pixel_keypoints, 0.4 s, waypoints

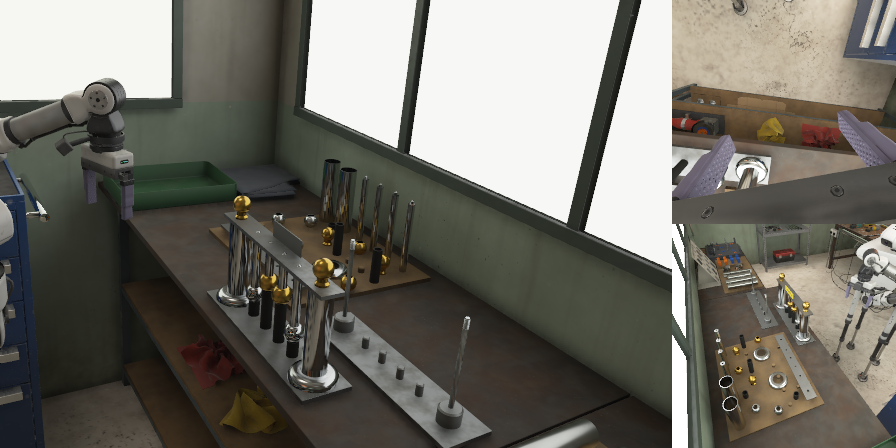R -468 -39 1357, -9 93 36, -79 -29 53, 110. Base. Camera 1563, 9 -93 -36

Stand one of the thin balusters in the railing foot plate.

R270309472
